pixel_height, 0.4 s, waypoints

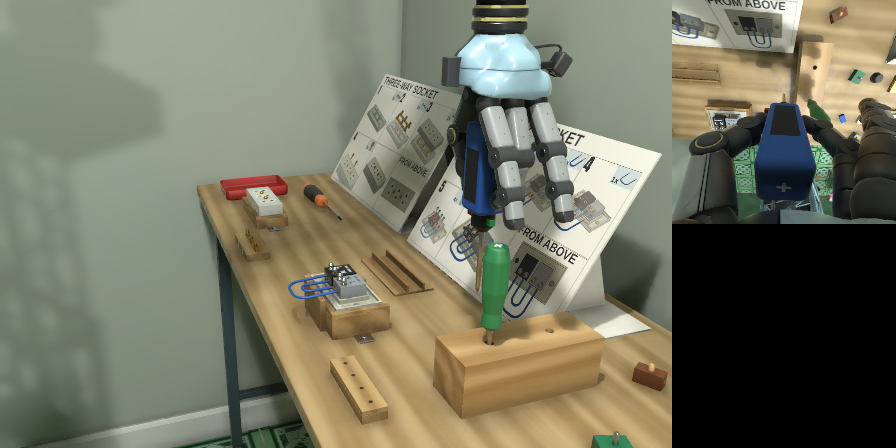R 180 217 713, 0 100 0, 34 0 -94, 35, tips 0 -30 175, 30 102 173, 0 28 177, -30 100 174. Camera 459, 0 35 94, 100 0 0

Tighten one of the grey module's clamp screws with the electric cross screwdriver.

R410175240500500501485t500525491i500496501m500460482r500494502
